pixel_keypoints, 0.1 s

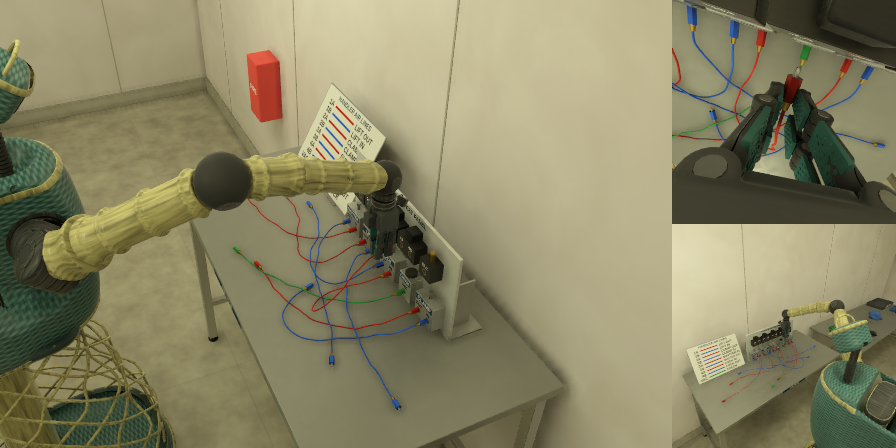R 122 68 1805, 0 79 61, 41 55 -72, 13. Base. Camera 1368, 0 -79 -61

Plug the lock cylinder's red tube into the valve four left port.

R547481503543531500547537505
